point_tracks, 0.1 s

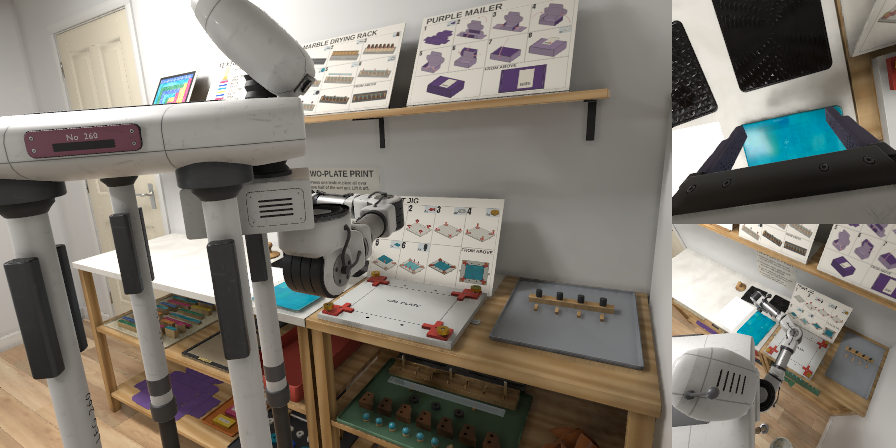R -50 120 1453, 22 88 43, 81 8 -59, 110. Base. Camera 1326, -7 -97 -23
0: (312.3, 227.2, 1.402)
1: (306.3, 254.9, 1.491)
2: (335.6, 259.9, 1.415)
base: (0.000, 0.000, 0.000)

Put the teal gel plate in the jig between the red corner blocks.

0: (315.8, 237.4, 1.418)
1: (309.7, 264.2, 1.507)
2: (339.1, 269.4, 1.432)
